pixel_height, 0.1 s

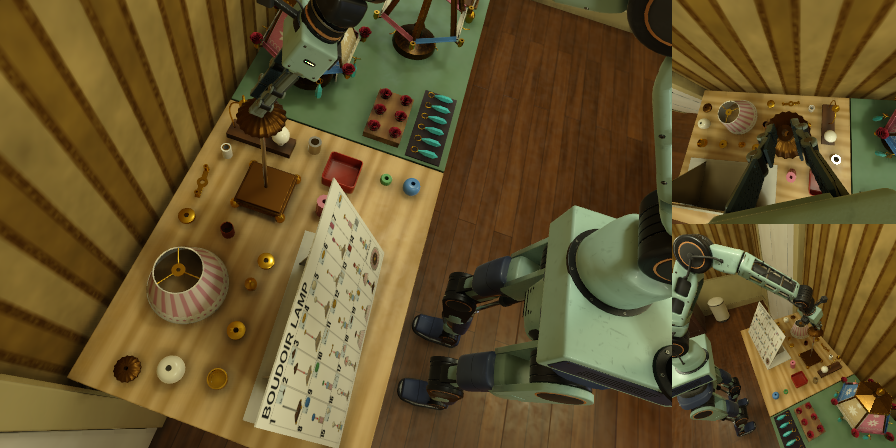R -64 592 509, -50 87 -2, -2 1 100, 26. Base. Camera 929, 10 90 42, 99 -11 0

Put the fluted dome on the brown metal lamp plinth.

R260106313500500500494
